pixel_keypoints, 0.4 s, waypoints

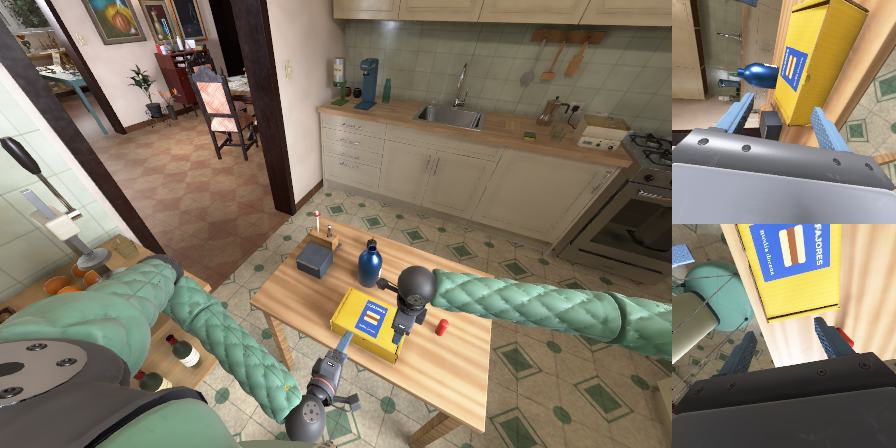R 186 294 706, 0 74 67, 47 -60 65, 80. L 27 351 702, 44 -33 83, -14 89 43, 80. Base. Camera 1624, 0 -74 -67

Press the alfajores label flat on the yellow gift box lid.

R595617447579677450587628455 L484735434503697446509659446 B500500500
